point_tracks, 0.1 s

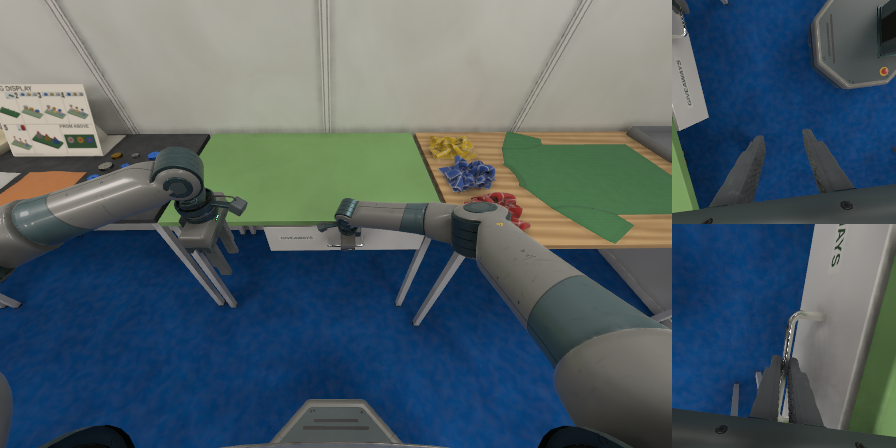R 37 85 957, 0 45 89, -2 -89 45, 10. L -263 87 611, 0 66 75, 1 75 -66, 51. Base. Head 0 48. Camera 1467, 0 -67 -74
0: (346.0, 232.1, 0.850)
1: (344.8, 248.8, 0.950)
2: (344.5, 241.6, 0.964)
10: (209.7, 226.7, 0.521)
11: (224.0, 271.1, 0.588)
12: (231.8, 246.7, 0.634)
base: (0.000, 0.000, 0.000)
head: (0.001, 0.838)

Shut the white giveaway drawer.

0: (345.9, 229.6, 0.855)
1: (344.7, 245.8, 0.957)
2: (344.5, 239.3, 0.969)
10: (209.9, 226.6, 0.522)
11: (224.1, 271.0, 0.588)
12: (231.9, 246.7, 0.635)
